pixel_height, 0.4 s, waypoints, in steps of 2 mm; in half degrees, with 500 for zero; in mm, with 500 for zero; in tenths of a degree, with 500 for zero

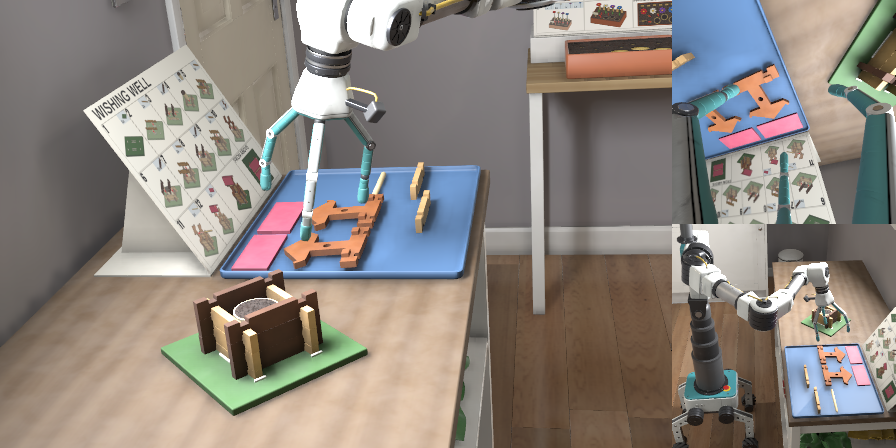R -81 472 1224, -21 97 14, -89 -13 -44, 149, tips 0 -81 199, 70 40 199, -70 40 200. Base. Camera 1383, -4 38 92, 100 10 0

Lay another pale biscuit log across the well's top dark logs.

R382176444501462500501t500500500i501500500m500500500 B500500500
